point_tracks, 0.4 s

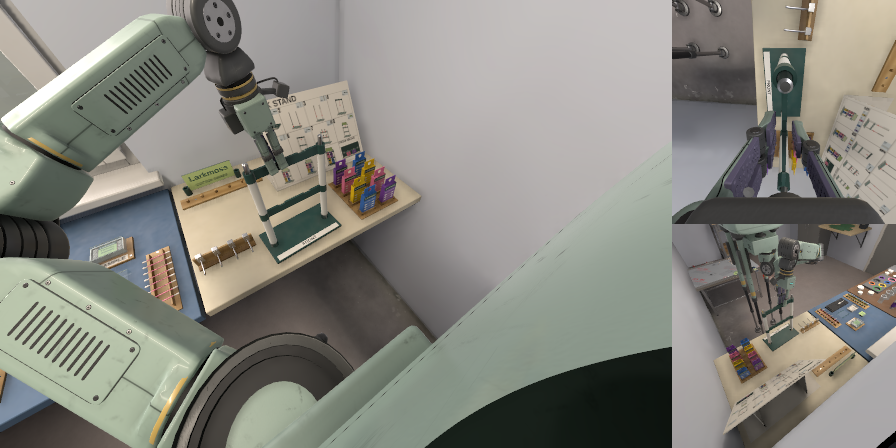R -141 -142 505, 14 54 83, -61 -62 50, 20. Base. Camera 590, 0 -63 -77
0: (247.7, 108.8, 0.405)
1: (276.6, 164.5, 0.494)
2: (268.3, 155.9, 0.515)
base: (0.000, 0.000, 0.000)

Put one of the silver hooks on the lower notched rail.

0: (243.6, 101.0, 0.393)
1: (273.9, 159.5, 0.482)
2: (265.6, 151.0, 0.502)
